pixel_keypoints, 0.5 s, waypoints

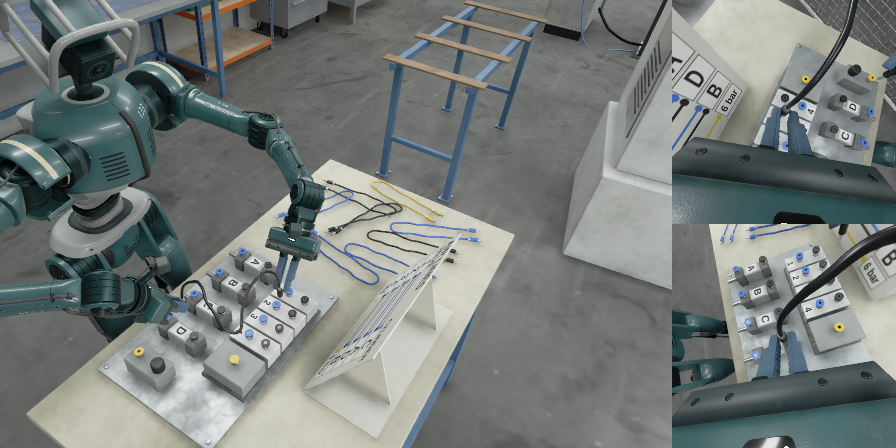R -330 170 1049, 37 25 89, 78 45 -44, 11. L -119 137 1107, -27 96 4, -94 -27 20, 12. Base. Camera 1038, 6 -75 -66

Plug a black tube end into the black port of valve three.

R316638557351641549356648554 L458551535440623533448627535 B500500500
